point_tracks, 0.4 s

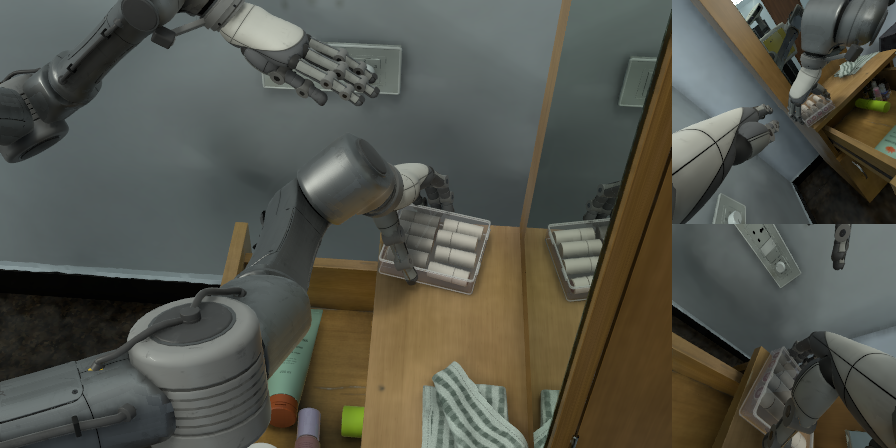R 106 19 1203, 37 71 60, 32 -70 64, 101, tips 9 -13 131, 25 105 135, 7 105 135, -11 106 131. L -56 -156 1256, 25 71 66, -91 -7 41, 40, tips 30 -105 101, 29 -155 105, 5 -166 110, -19 -156 105. Camera 1547, -2 -67 -74
0: (386.0, 168.2, 1.131)
1: (404.6, 272.5, 1.164)
2: (429.2, 205.2, 1.241)
3: (0.009, -0.013, 0.131)
4: (0.025, 0.105, 0.135)
5: (0.007, 0.105, 0.135)
6: (-0.011, 0.106, 0.131)
10: (266.9, 30.8, 1.177)
11: (273.6, 106.1, 1.268)
12: (313.1, 107.0, 1.243)
13: (0.030, -0.105, 0.101)
14: (0.029, -0.155, 0.105)
15: (0.005, -0.166, 0.110)
16: (-0.019, -0.156, 0.105)

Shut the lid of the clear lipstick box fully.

0: (386.2, 167.9, 1.131)
1: (404.5, 272.8, 1.163)
2: (429.5, 204.3, 1.242)
3: (0.008, -0.013, 0.130)
4: (0.025, 0.106, 0.135)
5: (0.007, 0.106, 0.135)
6: (-0.011, 0.106, 0.132)
10: (266.8, 30.9, 1.177)
11: (273.5, 106.2, 1.268)
12: (313.0, 107.0, 1.243)
14: (0.029, -0.154, 0.104)
